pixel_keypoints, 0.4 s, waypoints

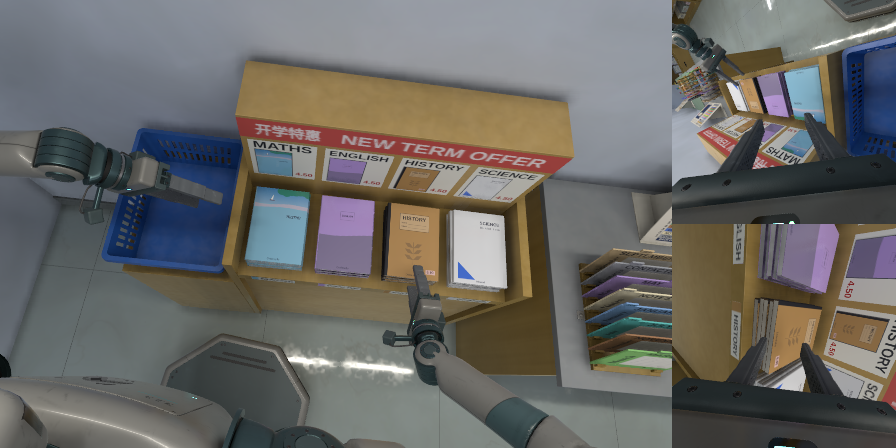R 203 144 1069, 2 -54 84, 12 -84 -54, 58. L -271 -51 854, 61 23 76, -79 5 62, 70. Base. Camera 1248, 9 -34 -94

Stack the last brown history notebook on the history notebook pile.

R586675463575636467582601466 L313434501 B500500500
